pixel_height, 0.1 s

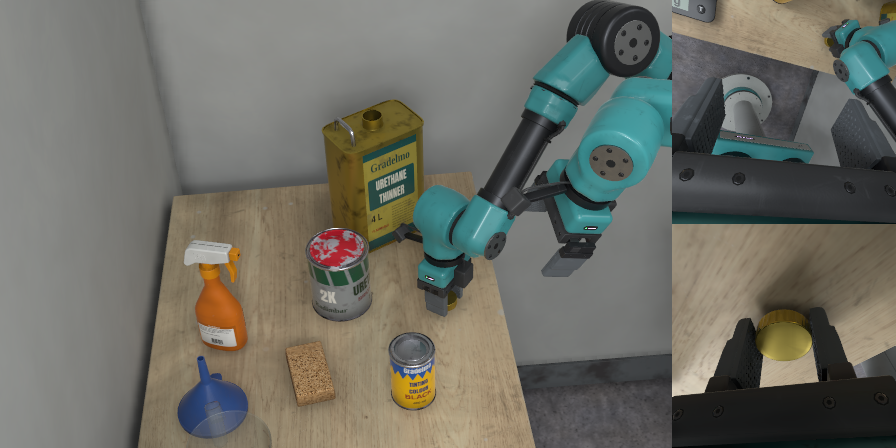R 96 1236 1241, -1 100 0, 58 1 82, 42. L 210 871 979, -36 91 21, -14 -28 95, 93. Camera 1259, -5 65 76, 100 8 0

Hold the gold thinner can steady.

R440276065501496500490 L524224377496510512488
